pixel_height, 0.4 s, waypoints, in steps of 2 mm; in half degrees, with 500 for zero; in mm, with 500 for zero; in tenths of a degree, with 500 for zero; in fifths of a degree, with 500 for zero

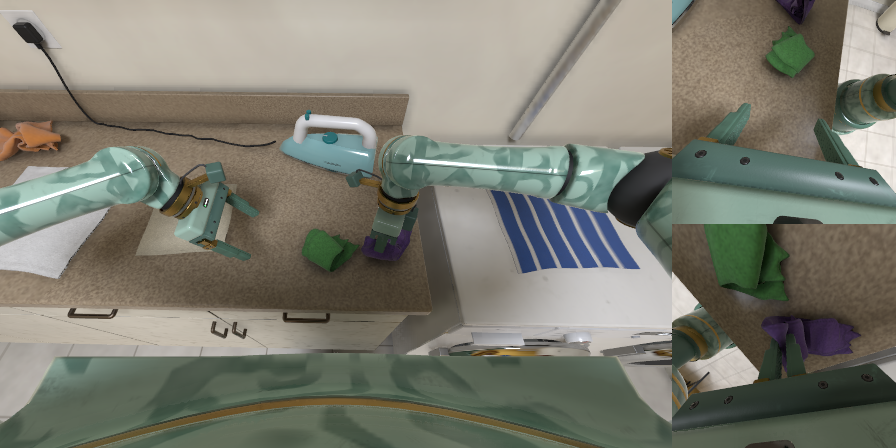R 95 503 264, -7 98 -16, 34 18 92, 8. L -177 463 268, 57 82 0, -1 1 -100, 89. Base. Head 0 58. Camera 1460, 0 85 53, 100 0 0

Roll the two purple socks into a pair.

R384236479473513511498 L247232499500500500500 B500499500 E498500
